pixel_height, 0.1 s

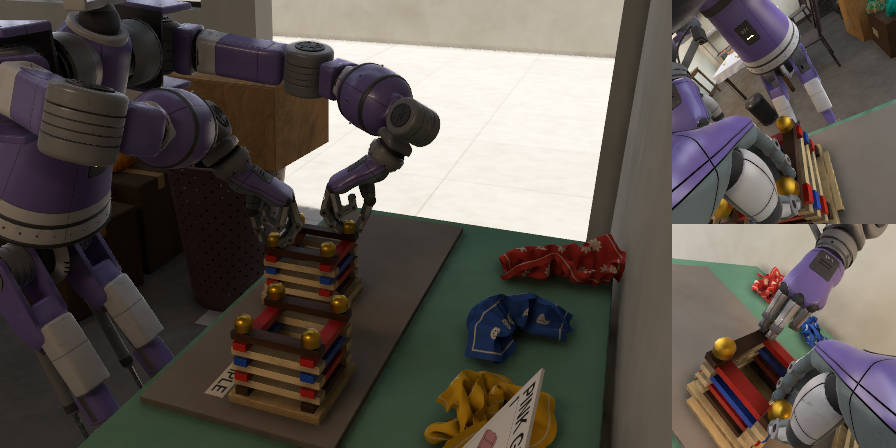R -106 497 1100, 0 100 1, 100 0 -7, 17, tips 15 31 124, 25 63 125, 6 64 125, -10 43 56. L 27 497 1157, 0 100 -1, 100 0 -7, 17, tips 16 -31 124, 24 -63 126, 6 -63 125, -10 -43 56. Base. Camera 634, 0 39 92, 100 -1 0

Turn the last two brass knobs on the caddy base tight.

R273236138499554500485t503526490i497487496m499486494r500500501 L348224136501554500485t499475490i498515495m500513495r500500500 B500500500
